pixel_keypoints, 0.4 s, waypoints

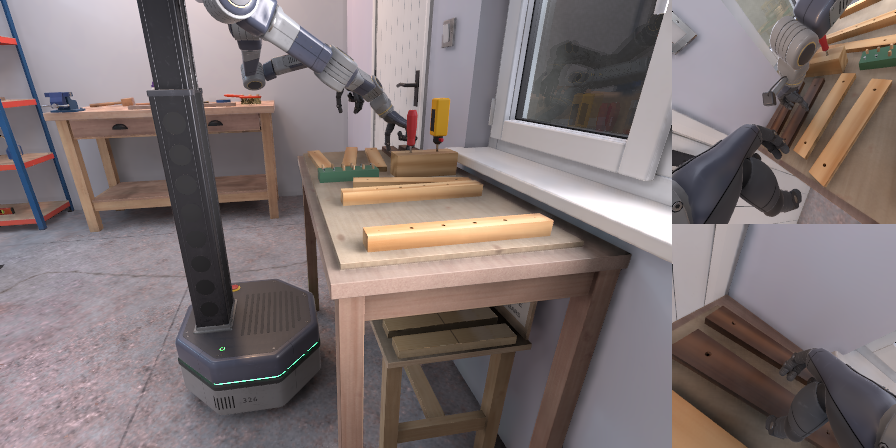R 234 -286 1321, 2 92 39, 99 -6 9, 59, tips 14 10 124, 24 84 125, 6 84 125, -10 40 66, -22 39 60. L 50 -458 1421, 2 92 39, -90 -15 42, 52, tips 15 -13 124, 24 -80 125, 6 -80 125, -10 -40 66, -21 -39 60. Base. Camera 1065, -2 -92 -39

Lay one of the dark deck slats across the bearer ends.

R563334499550385498573384499t500500500i500500500m500500500r500500500l500500500 L511281500t500500500i500500500m500500500r500500500l499500499 B500500500
